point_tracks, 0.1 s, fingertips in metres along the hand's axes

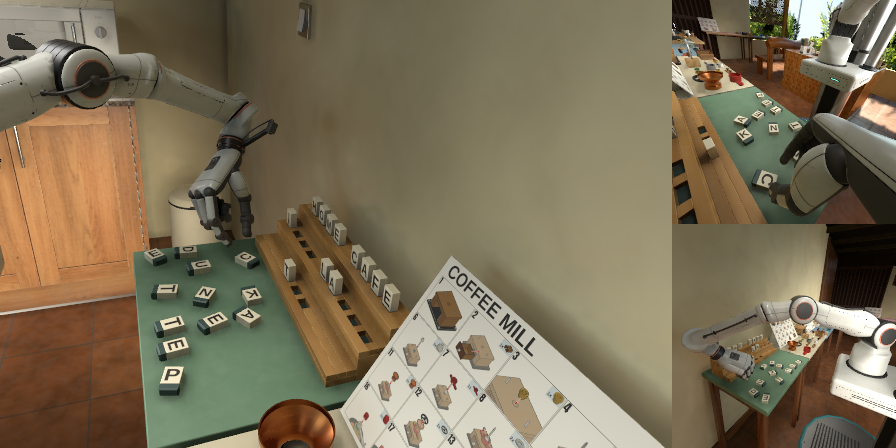R -225 22 1132, 28 94 20, -61 33 -72, 20, tips 21 38 176, 22 96 178, 9 61 105, -14 57 94, -30 55 84. Base. Camera 620, 8 -89 -46
0: (217.9, 182.2, 1.109)
1: (241.9, 229.9, 1.147)
2: (228.7, 236.0, 1.118)
3 thumb: (0.021, 0.038, 0.176)
4 index: (0.022, 0.096, 0.178)
5 middle: (0.009, 0.061, 0.105)
6 ring: (-0.014, 0.057, 0.094)
7 little: (-0.030, 0.055, 0.084)
base: (0.000, 0.000, 0.000)

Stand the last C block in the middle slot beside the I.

0: (217.5, 183.8, 1.115)
1: (241.7, 231.3, 1.150)
2: (229.0, 237.2, 1.119)
3 thumb: (0.021, 0.037, 0.176)
5 middle: (0.009, 0.062, 0.106)
